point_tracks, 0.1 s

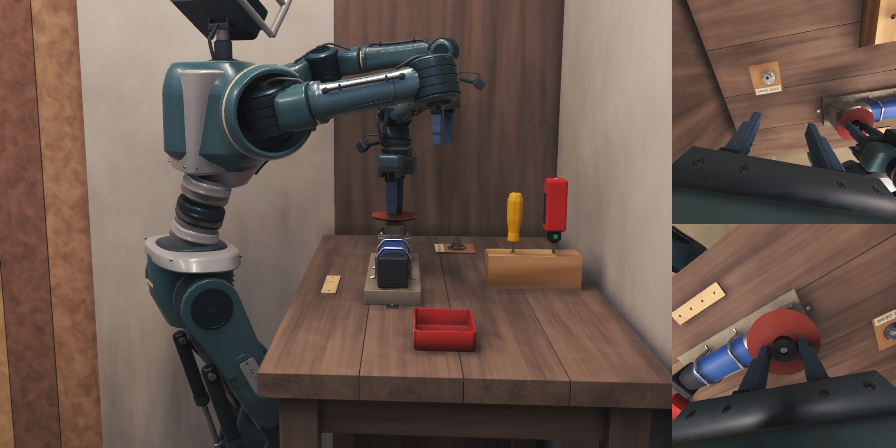R 131 -37 1837, 0 98 19, 35 -18 92, 39. L 257 -204 1983, 1 98 18, -45 16 -88, 62. Base. Camera 448, 0 -98 -18
0: (394.5, 152.6, 1.813)
1: (390.1, 208.5, 1.809)
2: (397.6, 204.1, 1.864)
10: (442.7, 87.9, 1.961)
11: (435.9, 139.7, 1.947)
12: (447.5, 137.1, 2.019)
base: (0.000, 0.000, 0.000)

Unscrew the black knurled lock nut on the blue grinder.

0: (394.5, 152.6, 1.813)
1: (391.1, 207.9, 1.817)
2: (396.5, 204.7, 1.856)
10: (442.7, 87.9, 1.961)
11: (435.8, 139.7, 1.947)
12: (447.5, 137.2, 2.019)
